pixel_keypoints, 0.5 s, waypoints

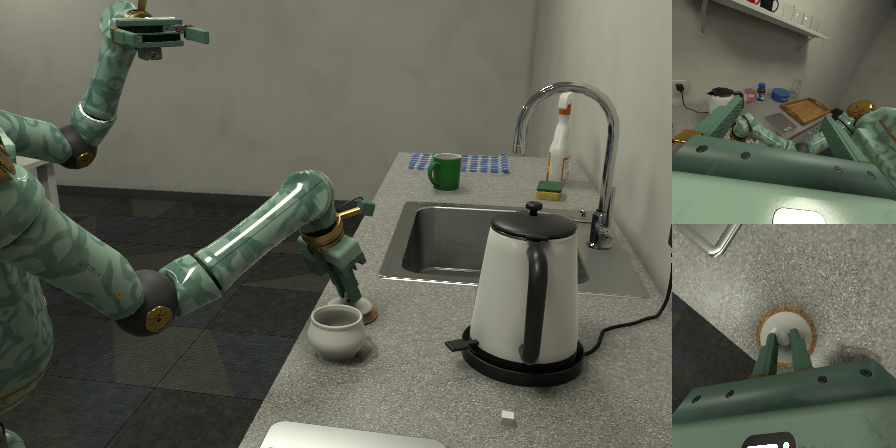R 22 118 1116, 32 78 54, 63 25 -73, 18. L -272 -302 1054, 58 32 -75, -82 20 -54, 110. Camera 513, -1 -95 -32

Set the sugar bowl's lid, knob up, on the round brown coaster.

R489522500502593505522608495 L308212500
